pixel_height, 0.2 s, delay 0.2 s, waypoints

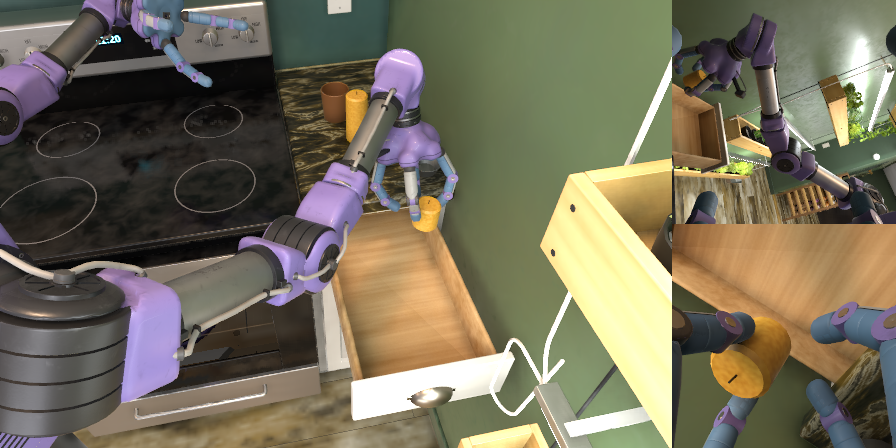R 151 721 760, 16 96 -25, 14 23 96, 68, tips 0 -45 179, 42 0 177, 0 42 177, -49 2 179. L -270 425 974, 87 -1 -49, 17 -93 33, 195, tips 0 110 179, 110 0 179, 0 -110 179, -110 0 179. Camera 941, -2 72 70, 100 3 0

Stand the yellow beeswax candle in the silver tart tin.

R412181246499466501496t500503499i500500500m500500500r506495498 L205025517500500501500m500500500
